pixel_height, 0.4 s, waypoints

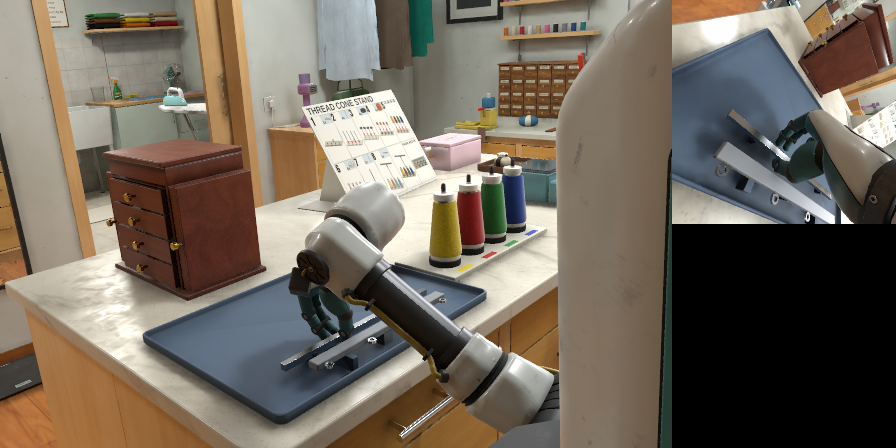R -27 390 760, 19 97 18, -70 0 71, 17, tips 15 31 124, 24 63 126, 7 63 125, -10 40 66, -22 39 60. Base. Camera 416, -2 29 96, 100 7 0

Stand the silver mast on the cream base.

R336333024500500500490t500505500i500494500m500495500r500500500l500499500 B500500500
